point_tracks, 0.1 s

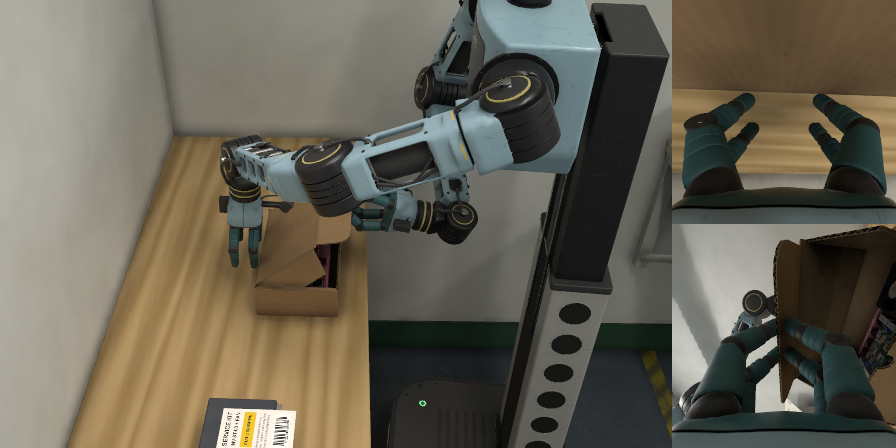R 21 -44 1445, -97 -19 -13, -23 76 61, 0, tips 18 -6 130, 19 6 129, -19 7 130, -19 -6 131. L -177 48 1500, -5 78 63, -1 63 -78, 59, tips 18 38 131, 19 -38 131, -19 -37 131, -19 38 131. Base. Camera 1045, 0 -78 -63
0: (406.1, 212.1, 1.461)
1: (347.0, 196.1, 1.439)
2: (344.5, 204.2, 1.452)
3: (0.018, -0.006, 0.130)
4: (0.019, 0.006, 0.129)
5: (-0.019, 0.007, 0.130)
6: (-0.019, -0.006, 0.131)
10: (244.3, 198.9, 1.425)
11: (243.6, 260.5, 1.469)
12: (247.7, 234.3, 1.531)
13: (0.018, 0.038, 0.131)
14: (0.019, -0.038, 0.131)
15: (-0.019, -0.037, 0.131)
16: (-0.019, 0.038, 0.131)
base: (0.000, 0.000, 0.000)

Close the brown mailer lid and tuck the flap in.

0: (400.8, 222.2, 1.477)
1: (342.6, 205.6, 1.454)
2: (339.9, 213.7, 1.466)
3: (0.018, 0.020, 0.111)
4: (0.019, -0.029, 0.100)
5: (-0.019, -0.032, 0.098)
6: (-0.019, 0.034, 0.095)
10: (245.4, 201.0, 1.427)
11: (244.4, 262.4, 1.471)
12: (248.5, 236.3, 1.533)
15: (-0.019, -0.038, 0.131)
